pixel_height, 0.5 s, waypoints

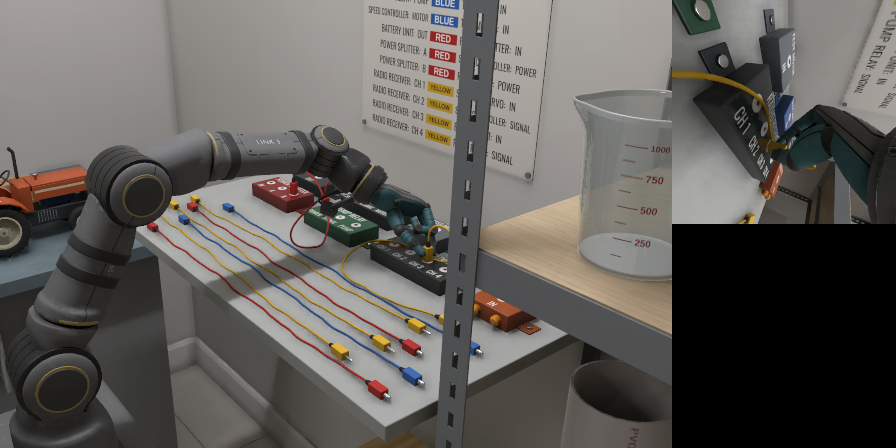R 135 469 1009, 34 69 -64, 89 -1 46, 0, tips 11 32 103, 13 50 106, 5 38 53. Base. Camera 511, 0 39 92, 100 0 0

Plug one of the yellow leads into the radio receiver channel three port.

R424252038500500501500t501507498i501493498m500500500 B500500500
